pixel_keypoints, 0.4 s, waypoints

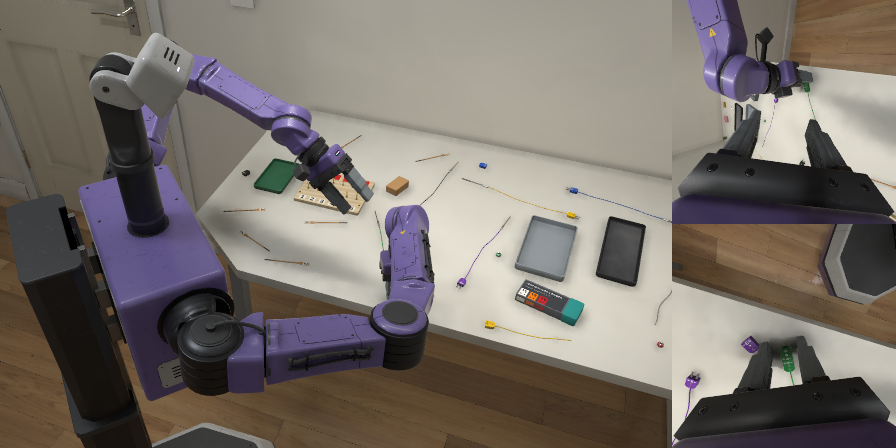R 144 161 1456, 0 76 65, -99 8 -9, 36. L 41 -50 1391, 64 73 23, -64 35 68, 63. Base. Camera 1078, 0 -76 -65

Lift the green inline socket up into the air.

R567547500567604499559606502 B500500500
